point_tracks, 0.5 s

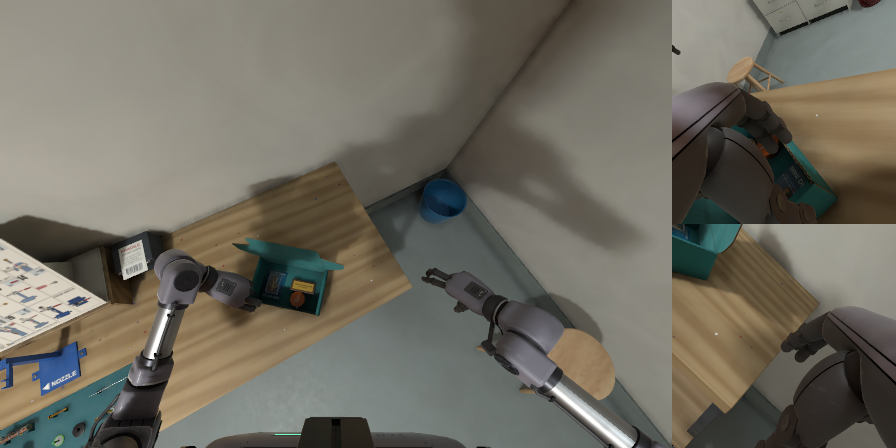R 300 194 673, -8 28 96, -64 -75 17, 96, tips 15 -13 123, 26 105 124, 5 106 125, -11 40 67, -27 38 59. L -273 221 701, 0 36 93, -92 -37 14, 60, tips 16 -9 124, 24 -84 125, 5 -84 125, -11 -40 66, -27 -38 59. Base. Head 0 69. Camera 851, 0 -36 -93
0: (466.7, 291.3, 0.558)
1: (455.9, 308.1, 0.663)
2: (426.4, 275.5, 0.683)
3: (0.015, -0.013, 0.123)
4: (0.026, 0.105, 0.124)
5: (0.005, 0.106, 0.125)
6: (-0.011, 0.040, 0.067)
7: (-0.027, 0.038, 0.059)
10: (224.8, 294.7, 0.589)
11: (230.8, 292.4, 0.706)
12: (254.1, 303.7, 0.695)
13: (0.016, -0.009, 0.124)
14: (0.024, -0.084, 0.125)
15: (0.005, -0.084, 0.125)
16: (-0.011, -0.040, 0.066)
17: (-0.027, -0.038, 0.059)
base: (0.000, 0.000, 0.000)
head: (0.001, 1.202)

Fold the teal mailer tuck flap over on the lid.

0: (466.8, 291.1, 0.558)
1: (456.1, 308.0, 0.663)
2: (426.6, 275.4, 0.683)
6: (-0.011, 0.040, 0.066)
10: (225.0, 294.6, 0.589)
11: (231.0, 292.2, 0.707)
12: (254.4, 303.6, 0.695)
13: (0.015, -0.009, 0.124)
14: (0.024, -0.085, 0.125)
16: (-0.012, -0.040, 0.065)
base: (-0.021, 0.133, -0.139)
head: (0.000, 1.201)
